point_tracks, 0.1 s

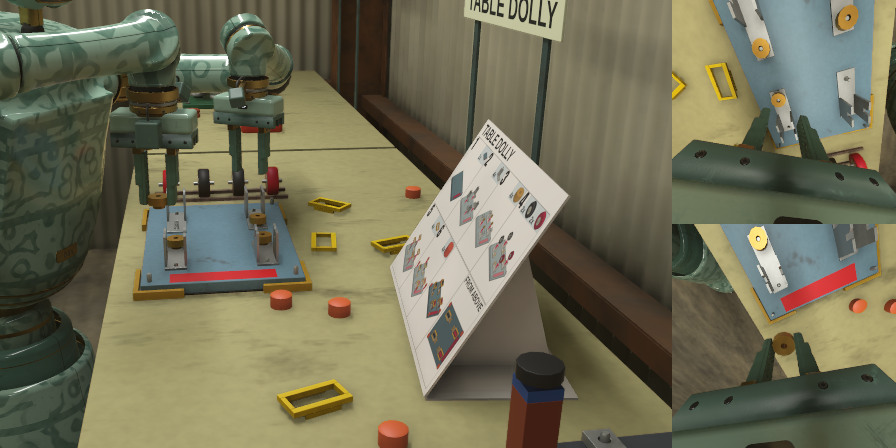R -251 -40 1130, -2 95 33, 100 2 -1, 28. L -149 -101 1384, -2 94 33, -94 -12 31, 39. Base. Camera 495, 2 -94 -33
0: (152.8, 110.1, 1.091)
1: (140.5, 194.0, 1.130)
2: (174.3, 194.8, 1.129)
10: (247.5, 95.2, 1.344)
11: (233.5, 162.7, 1.393)
12: (264.4, 166.1, 1.374)
base: (0.000, 0.000, 0.000)

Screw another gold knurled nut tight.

0: (152.5, 109.7, 1.091)
1: (150.2, 193.9, 1.130)
2: (164.3, 194.2, 1.130)
10: (247.3, 95.1, 1.344)
11: (233.4, 162.7, 1.393)
12: (264.3, 166.1, 1.374)
base: (0.000, 0.000, 0.001)
